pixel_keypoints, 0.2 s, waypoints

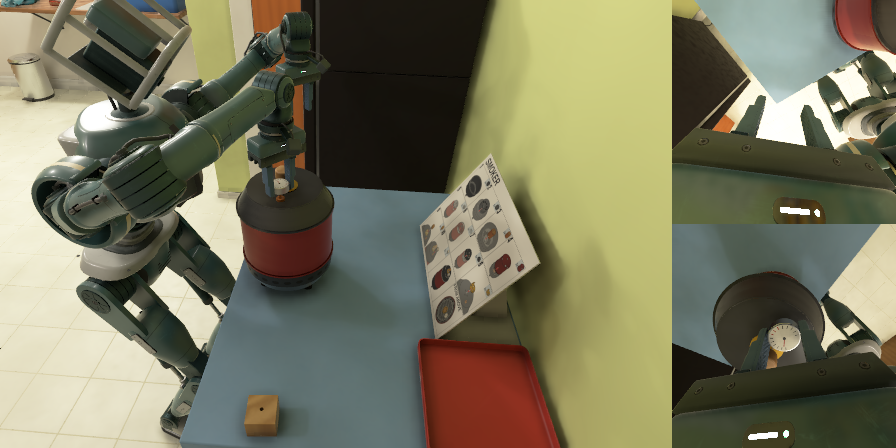R -119 -81 890, -3 79 62, -75 40 -53, 40. L -101 -318 1143, -3 77 64, -77 38 -50, 50. Base. Camera 803, 2 -78 -62

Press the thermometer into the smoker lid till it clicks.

R441374510453443506434456512 L461259501452330500473321500 B500501500
